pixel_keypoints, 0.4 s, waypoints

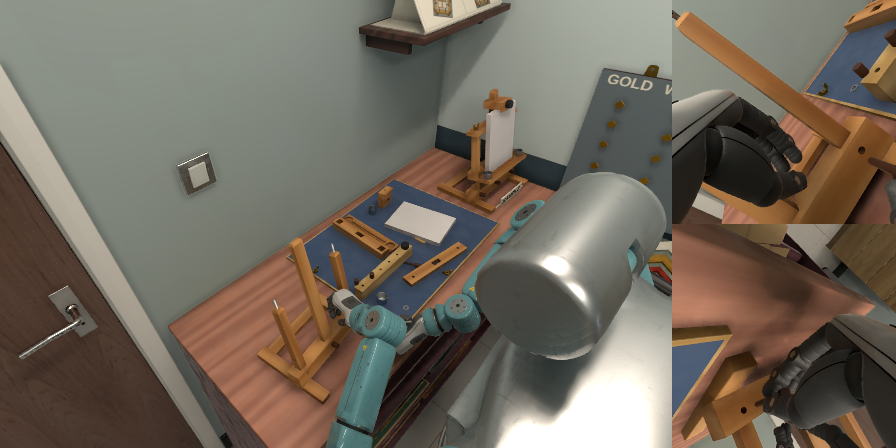R 100 261 1002, -78 -21 59, -42 87 -25, 0, tips 14 37 124, 22 46 124, 6 59 125. L 7 233 985, -25 58 78, 51 76 -41, 8, tips 16 -36 124, 23 -58 125, 6 -58 125. Base. Camera 1696, -6 -77 -64

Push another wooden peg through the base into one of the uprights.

R580678501539647500537654502t501513496i499497499m500489495 L515606500506646498498628502t500500500i500500500m500500500 B500500500
